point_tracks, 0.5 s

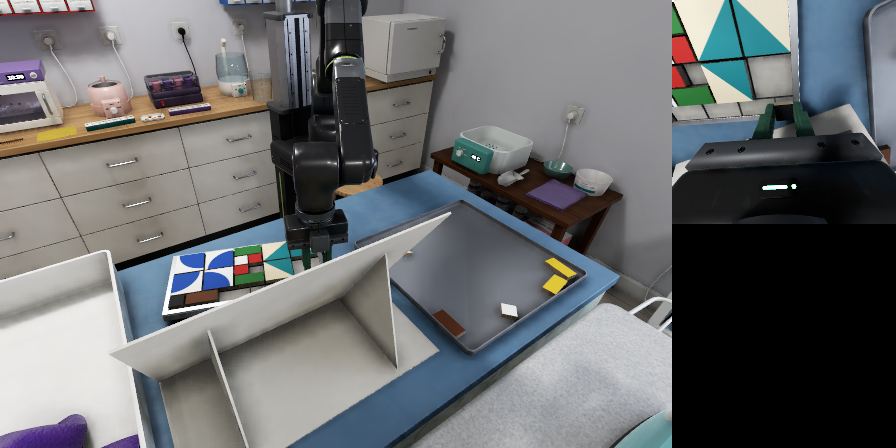R -38 88 718, -1 81 58, 97 -13 19, 26. Base. Camera 541, 1 -81 -58
0: (314.6, 217.5, 0.648)
1: (304.5, 268.8, 0.713)
2: (327.3, 265.4, 0.722)
base: (0.000, 0.000, 0.000)

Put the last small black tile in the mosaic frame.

0: (315.3, 223.3, 0.655)
1: (306.0, 273.4, 0.721)
2: (327.1, 270.2, 0.730)
